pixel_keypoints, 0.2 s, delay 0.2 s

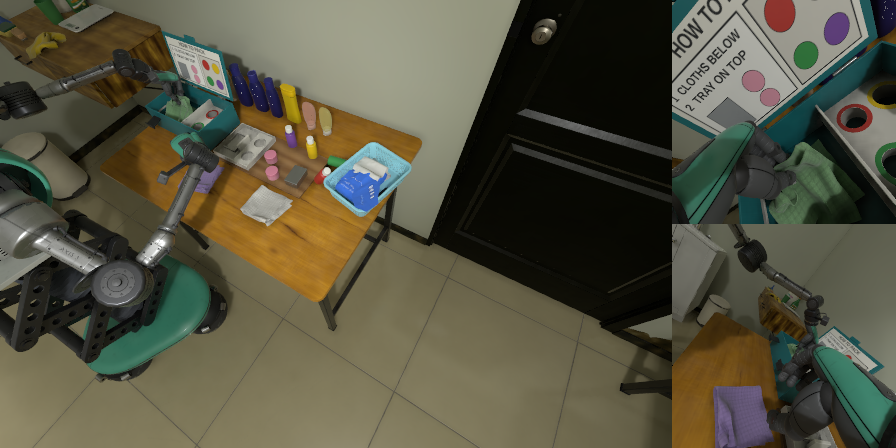R -448 -196 945, -22 20 96, -63 -78 2, 40, tips 15 20 124, 21 74 125, 4 75 125, -12 75 122, -27 77 109. L -602 -478 1193, 4 54 84, -54 72 -44, 0, tips 16 -38 125, 22 -51 126, 3 -46 125, -13 -47 122, -28 -48 109. Base. Camera 1528, -7 -51 -86

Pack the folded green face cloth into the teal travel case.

R343376500358412500348394500t500500500i500500500m500499500r500500500l500500500 L334277520348320523352315521t504463481i496523489m502508495l500500500 B500500500
